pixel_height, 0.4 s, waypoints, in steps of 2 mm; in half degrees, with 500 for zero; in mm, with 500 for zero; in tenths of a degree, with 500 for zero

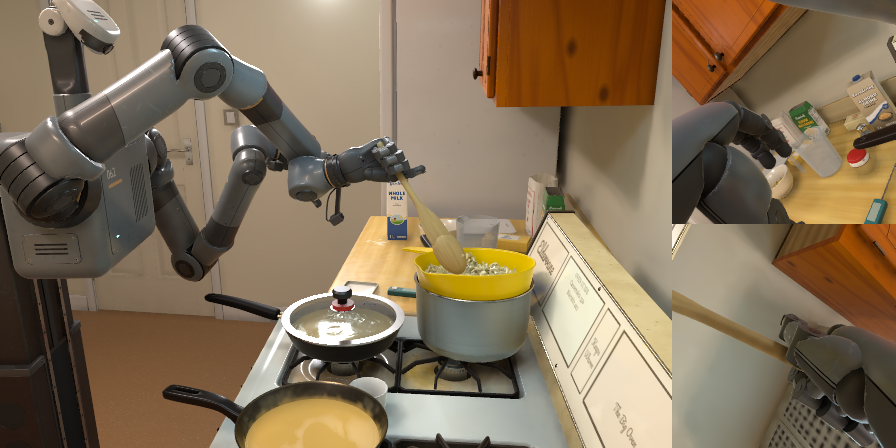R 123 198 1052, 54 -11 -83, 75 -37 54, 0, tips 57 100 77, 25 44 57, 6 43 53, -14 42 48. L -23 304 1331, 42 88 23, -76 48 -43, 65, tips 17 -6 124, 27 -87 124, 6 -88 125, -13 -40 67. Base. Camera 1507, -1 28 96, 100 3 0

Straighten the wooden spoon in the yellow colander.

R426175649533498507500t500500500i500501499m500502500r500501500 L329190602500500500499t500500500i500500501m500501500r500500500 B500500500
